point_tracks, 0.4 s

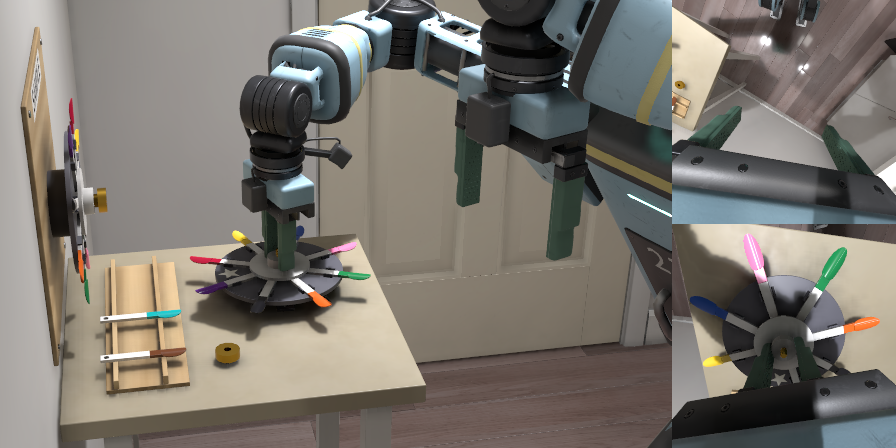R -75 41 1468, 0 90 44, 51 38 -77, 29. L 151 -7 952, 0 90 44, 53 38 -76, 110. Base. Camera 735, 0 -90 -44
0: (276.7, 170.4, 1.415)
1: (269.8, 246.3, 1.487)
2: (287.1, 261.4, 1.449)
10: (521.8, 81.6, 0.899)
11: (562.9, 244.9, 0.902)
12: (464.3, 188.5, 1.001)
base: (0.000, 0.000, 0.000)

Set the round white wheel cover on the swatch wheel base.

0: (276.4, 171.1, 1.415)
1: (266.6, 244.5, 1.494)
2: (289.9, 264.8, 1.443)
